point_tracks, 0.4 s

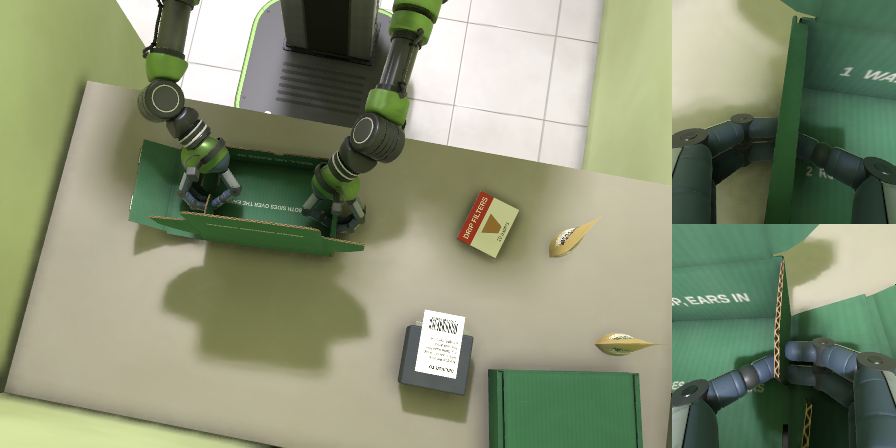R -248 -32 1383, 1 85 52, -100 -3 6, 1, tips 0 -10 130, 12 9 130, -12 8 130. L -3 8 1387, -3 74 67, -100 -7 4, 4, tips 0 10 127, 12 -10 129, -12 -11 130. Base. Camera 1383, 0 -18 -98
0: (203.9, 152.4, 1.320)
1: (215.6, 207.2, 1.383)
2: (205.2, 206.9, 1.384)
3: (0.000, -0.010, 0.130)
4: (0.012, 0.009, 0.130)
5: (-0.012, 0.008, 0.130)
10: (335.2, 179.9, 1.307)
11: (327.4, 226.5, 1.388)
12: (339.3, 227.4, 1.387)
13: (0.000, 0.010, 0.127)
14: (0.012, -0.010, 0.129)
15: (-0.012, -0.011, 0.130)
base: (0.000, 0.000, 0.000)

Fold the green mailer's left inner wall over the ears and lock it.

0: (193.7, 145.4, 1.260)
1: (214.5, 201.5, 1.324)
2: (194.7, 201.0, 1.330)
3: (0.000, -0.022, 0.129)
4: (0.012, 0.022, 0.130)
5: (-0.012, 0.022, 0.130)
10: (335.8, 182.4, 1.313)
11: (327.5, 228.8, 1.393)
12: (337.5, 229.8, 1.392)
13: (0.000, 0.001, 0.121)
14: (0.012, -0.001, 0.125)
15: (-0.012, -0.002, 0.125)
